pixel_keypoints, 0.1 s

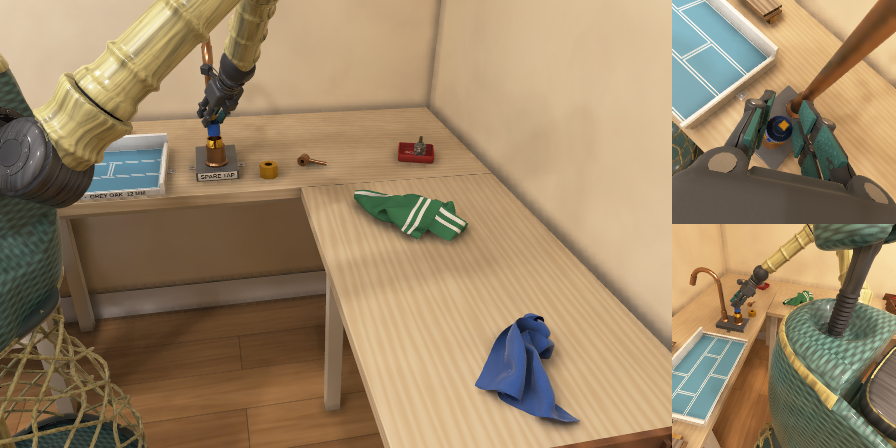R -346 -302 1585, -46 37 81, 75 -32 57, 34. Base. Camera 1604, 3 -86 -52

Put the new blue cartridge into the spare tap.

R388301501372338507379336495 B500500500
